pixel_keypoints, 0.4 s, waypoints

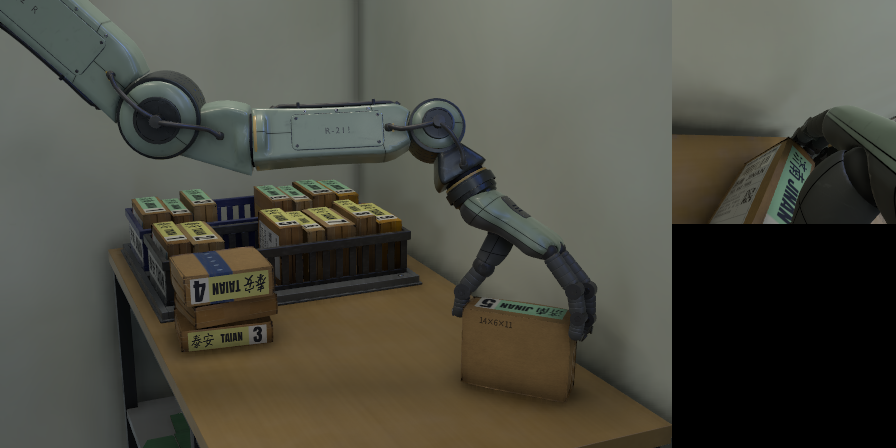R 235 119 1143, -4 99 11, 91 9 -40, 115, tips 21 -25 141, 27 133 144, 5 130 147, -16 129 144. Base. Camera 521, -1 -96 -27

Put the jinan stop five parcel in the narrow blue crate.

R691489498632619498739640498t497508502i500486505m500490502r500497501 B500500500
